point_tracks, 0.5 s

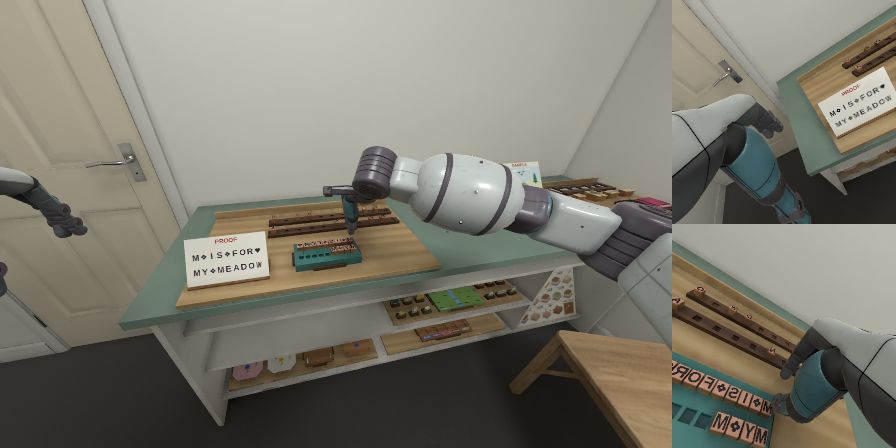R 42 0 684, -2 78 62, -11 -62 78, 13, tips 21 35 153, 23 81 155, 9 54 91. L -444 41 332, 0 85 52, 27 50 -82, 119, tips 22 14 152, 30 -130 154, 6 -130 154. Base. Head -16 31. Camera 1253, 0 -85 -52
0: (351.3, 188.5, 0.609)
1: (349.7, 226.4, 0.671)
2: (348.0, 219.8, 0.697)
3: (0.021, 0.035, 0.153)
4: (0.023, 0.081, 0.155)
5: (0.009, 0.054, 0.091)
10: (-33.1, 172.0, 0.270)
11: (-11.1, 284.7, 0.275)
12: (69.1, 226.7, 0.390)
13: (0.022, 0.014, 0.152)
14: (0.030, -0.130, 0.154)
15: (0.006, -0.130, 0.154)
base: (0.000, 0.000, 0.000)
head: (-0.272, 0.546)

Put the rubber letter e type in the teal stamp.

0: (369.0, 178.3, 0.694)
1: (366.2, 213.2, 0.753)
2: (364.1, 207.8, 0.779)
3: (0.022, 0.035, 0.153)
5: (0.009, 0.054, 0.092)
10: (-33.2, 171.8, 0.270)
11: (-11.2, 284.5, 0.275)
12: (69.0, 226.5, 0.390)
head: (-0.270, 0.546)
